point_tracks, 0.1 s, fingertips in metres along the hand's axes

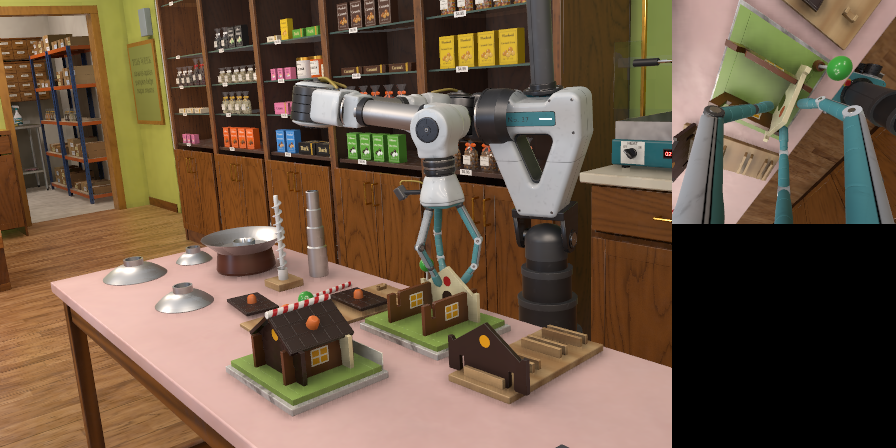R 217 103 1330, 11 97 22, 82 -21 54, 43, tips 0 -24 199, 26 15 200, -26 14 200. Base. Camera 502, -8 -97 -22
0: (442.4, 216.2, 1.304)
1: (435.3, 280.8, 1.313)
2: (459.1, 272.4, 1.347)
3 thumb: (0.000, -0.024, 0.199)
4 index: (0.026, 0.015, 0.200)
5 middle: (-0.026, 0.014, 0.200)
base: (0.000, 0.000, 0.000)

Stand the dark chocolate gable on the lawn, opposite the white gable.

0: (442.1, 214.7, 1.303)
1: (435.1, 279.2, 1.313)
2: (458.7, 271.0, 1.346)
3 thumb: (0.000, -0.027, 0.200)
4 index: (0.025, 0.014, 0.200)
5 middle: (-0.024, 0.014, 0.200)
